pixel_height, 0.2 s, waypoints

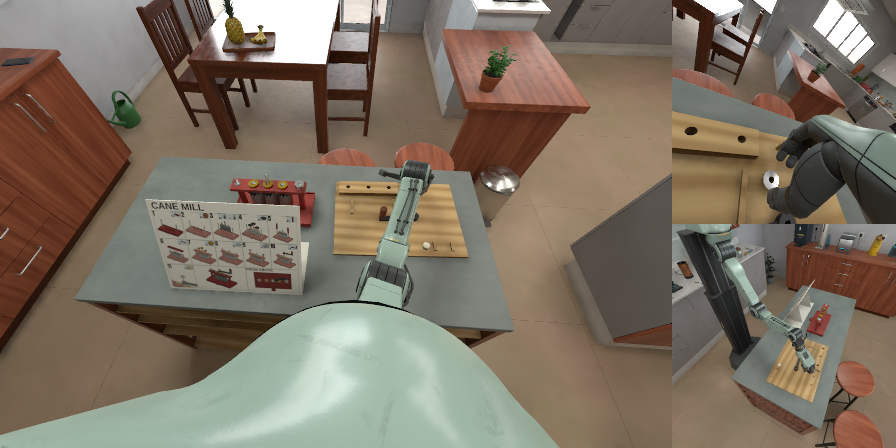R 266 784 656, 0 100 0, 53 0 85, 42, tips 19 25 149, 31 86 150, 8 87 150, -13 48 80. Base. Head 11 56. Camera 848, 0 83 56, 100 0 0

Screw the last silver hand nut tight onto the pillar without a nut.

R407196056500500500501t500500500i500499500r500500500 B500500500
